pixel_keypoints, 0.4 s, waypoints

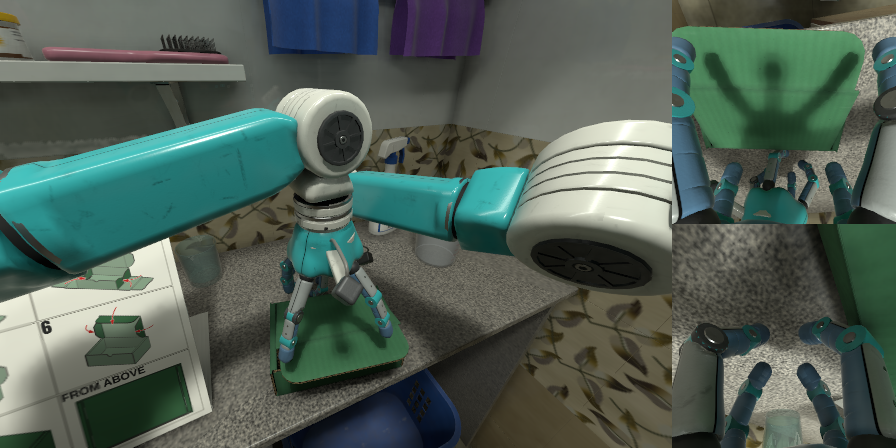R -56 117 508, -24 81 54, -84 10 -53, 35, tips 0 -24 123, 24 0 123, 0 24 123, -24 0 124. L -12 104 329, 1 86 50, -51 44 -74, 126, tips 0 80 119, 81 0 119, 0 -63 123, -63 0 124. Base. Head -12 30. Camera 402, 0 -87 -50

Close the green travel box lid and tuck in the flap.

R484516500482582497460590503t500500500i500500500m500500500r500500500 L497529446461714481522584476t500502499i501500499m500499500r500500500 B500500500
